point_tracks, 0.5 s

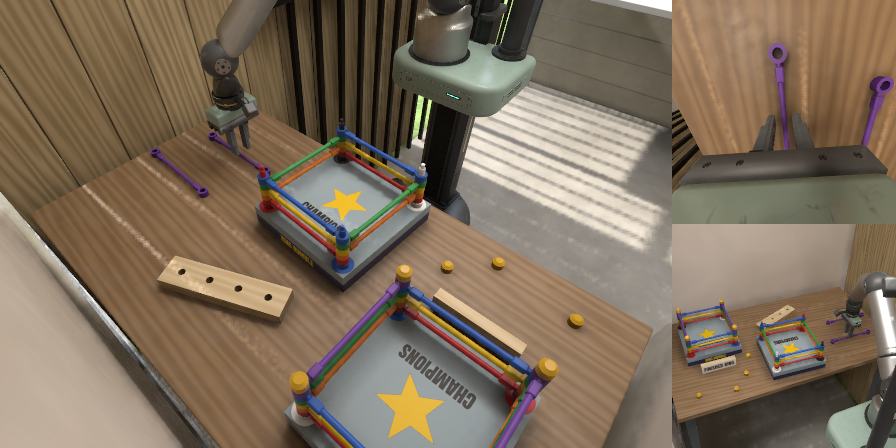R -235 -191 1006, 2 67 75, -68 56 -48, 24. Base. Camera 654, -2 -67 -74
0: (229.4, 102.5, 0.916)
1: (246.6, 141.5, 1.016)
2: (232.6, 149.7, 0.995)
base: (0.000, 0.000, 0.000)

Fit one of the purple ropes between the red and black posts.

0: (230.8, 107.2, 0.926)
1: (247.7, 145.4, 1.026)
2: (233.8, 153.6, 1.005)
